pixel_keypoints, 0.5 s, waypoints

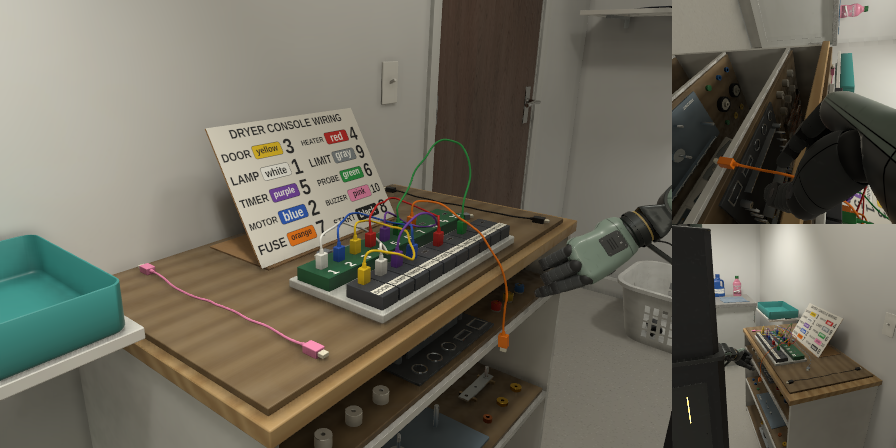R 392 117 1011, -51 48 71, -73 20 -66, 10, tips 20 35 149, 21 77 150, 8 52 89, -13 49 80. Base. Camera 1267, 0 -95 -32

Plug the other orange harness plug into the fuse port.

R762569507712606507704614508t500500500i500501500m500500500r500500500 B500500500
